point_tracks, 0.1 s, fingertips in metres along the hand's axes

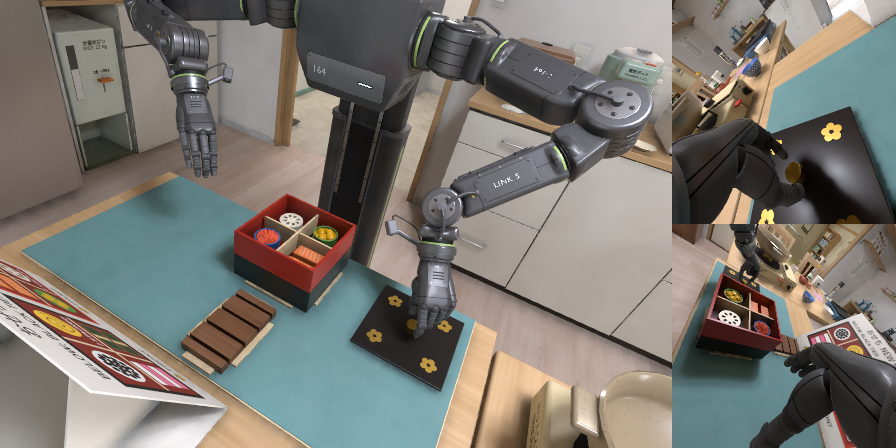R -251 -126 747, -17 79 59, 43 60 -68, 81, tips 13 -10 103, 18 89 104, 4 89 105, -10 90 102, -24 87 86. L 139 170 685, -16 79 59, -2 -60 80, 21, tips 13 -16 105, 13 -63 106, 5 -36 62, -9 -34 55, -18 -33 50. Base. Camera 1281, 17 -79 -59
0: (202.3, 95.8, 0.677)
1: (199.0, 145.2, 0.781)
2: (209.8, 170.5, 0.713)
3 thumb: (0.013, -0.010, 0.103)
4 index: (0.018, 0.089, 0.104)
5 middle: (0.004, 0.089, 0.105)
6 ring: (-0.010, 0.090, 0.102)
7 little: (-0.024, 0.087, 0.086)
10: (435.6, 270.3, 0.614)
11: (412.1, 310.6, 0.701)
12: (416.3, 329.1, 0.668)
13 thumb: (0.013, -0.016, 0.105)
14 index: (0.013, -0.063, 0.106)
15 middle: (0.005, -0.036, 0.062)
16 ring: (-0.009, -0.034, 0.055)
17 little: (-0.018, -0.033, 0.050)
base: (0.000, 0.000, 0.000)

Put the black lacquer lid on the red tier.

0: (202.4, 95.8, 0.677)
1: (199.0, 145.2, 0.781)
2: (209.9, 170.5, 0.713)
3 thumb: (0.013, -0.010, 0.104)
4 index: (0.018, 0.088, 0.104)
5 middle: (0.004, 0.090, 0.105)
6 ring: (-0.010, 0.089, 0.102)
10: (433.6, 275.9, 0.623)
11: (410.1, 315.1, 0.709)
12: (414.2, 333.5, 0.676)
13 thumb: (0.013, -0.017, 0.104)
15 middle: (0.005, -0.036, 0.061)
16 ring: (-0.009, -0.035, 0.055)
17 little: (-0.017, -0.033, 0.050)
